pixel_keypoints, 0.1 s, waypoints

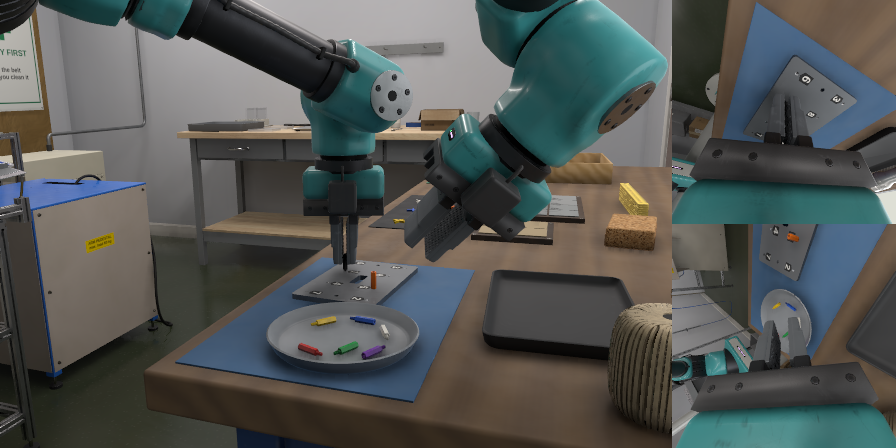R 83 9 535, -59 66 47, 80 55 24, 14. L 11 34 724, 2 98 22, 100 0 -6, 5. Camera 224, -2 -98 -22

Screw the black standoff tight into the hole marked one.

R686372502575498502603528502 L507395501514542490503537510
